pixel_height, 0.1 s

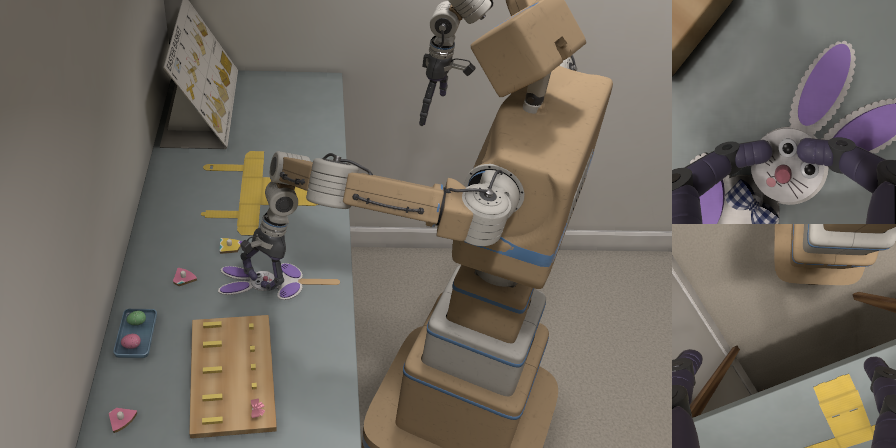R 288 1062 1601, 0 100 0, -44 0 -90, 126, tips 0 -74 146, 0 74 147. L -130 1320 1212, -23 94 -25, -74 0 67, 17, tips 0 17 129, 0 -16 130. Base. Camera 1327, 3 68 73, 100 -4 0

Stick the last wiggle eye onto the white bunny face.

R432104265 L258284008500500500503t500502501i500498501 B500500500
